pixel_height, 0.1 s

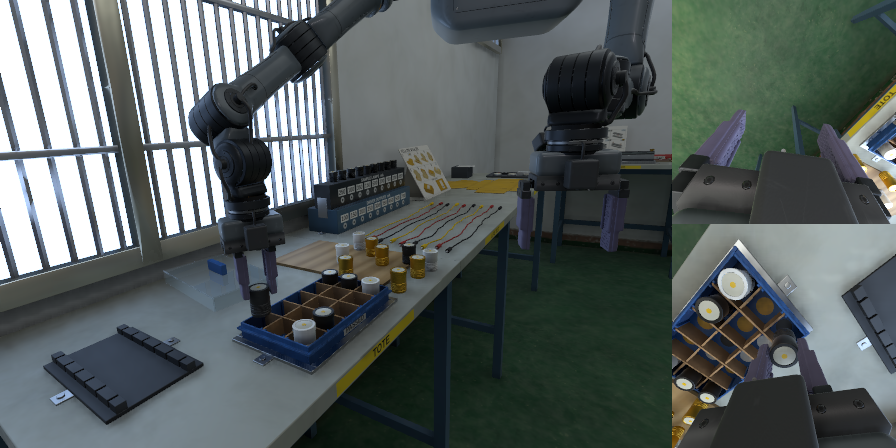R -144 240 572, 1 100 0, -91 1 -41, 34. L 313 162 497, 0 100 0, -96 0 27, 94. Base. Camera 332, -1 24 97, 100 6 0

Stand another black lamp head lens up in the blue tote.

R260301066500500500466 L565239171 B500500500
